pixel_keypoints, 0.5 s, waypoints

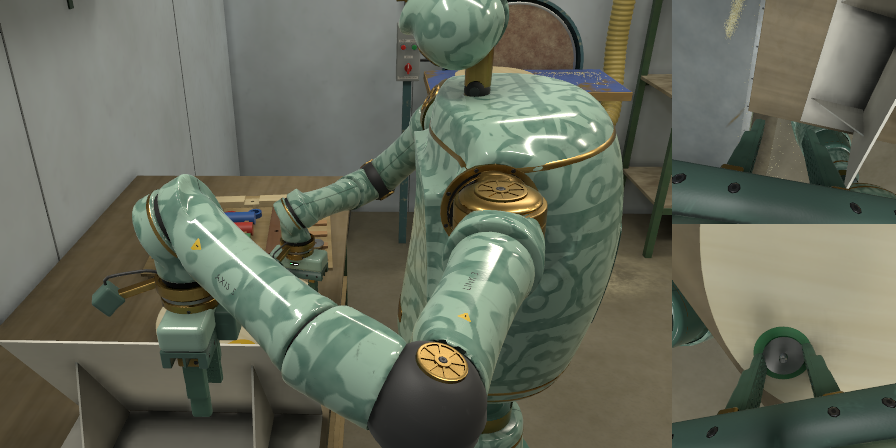R -73 165 1299, 3 90 44, -96 -11 27, 42. L -144 184 694, 3 90 44, 5 -44 89, 44. Base. Camera 769, -2 -89 -45

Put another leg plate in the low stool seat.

R462541499482619499448611501 L358609500 B500499500
